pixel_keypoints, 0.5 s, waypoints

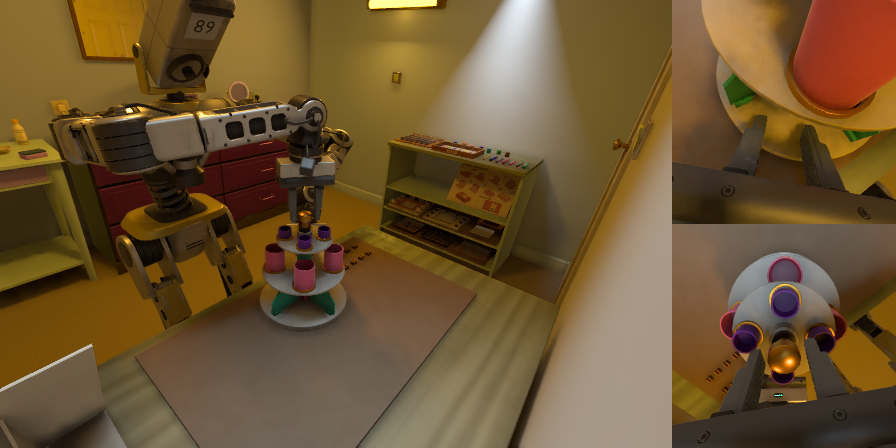R -67 -20 700, -6 89 46, -94 11 -32, 40. L -75 119 872, 7 95 -30, -99 2 -16, 34. Base. Camera 547, 6 -89 -46

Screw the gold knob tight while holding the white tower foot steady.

R469403500472477524465494475 L469502501461567502481565502 B500500500
